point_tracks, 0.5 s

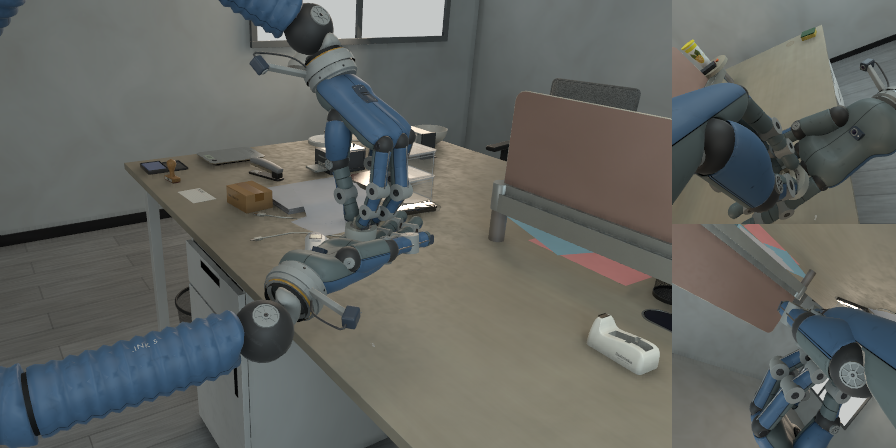R 70 -78 940, 30 -94 13, 43 26 87, 45, tips 92 165 119, 46 229 155, 8 245 163, -31 232 155. L 41 -22 988, -4 94 34, -80 -24 55, 9, tips 26 -57 198, 42 -90 200, 11 -93 199, -19 -68 90. Camera 625, 2 -93 -37
0: (356.9, 246.1, 0.924)
1: (371.6, 166.4, 0.912)
2: (386.7, 180.2, 0.969)
3: (0.092, 0.165, 0.119)
4: (0.046, 0.229, 0.155)
5: (0.008, 0.245, 0.163)
6: (-0.031, 0.232, 0.155)
10: (364.4, 137.7, 0.947)
11: (353.0, 207.5, 0.996)
12: (367.3, 211.4, 0.980)
13: (0.026, -0.057, 0.198)
14: (0.042, -0.090, 0.200)
15: (0.011, -0.093, 0.199)
16: (-0.019, -0.068, 0.090)

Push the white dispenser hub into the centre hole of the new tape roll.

0: (355.7, 236.6, 0.924)
1: (373.5, 157.5, 0.910)
2: (387.3, 171.4, 0.966)
5: (0.007, 0.243, 0.165)
6: (-0.031, 0.230, 0.157)
10: (363.2, 147.4, 0.952)
11: (354.1, 216.7, 1.000)
12: (364.0, 219.6, 0.989)
13: (0.029, -0.080, 0.190)
14: (0.040, -0.079, 0.196)
15: (0.010, -0.082, 0.194)
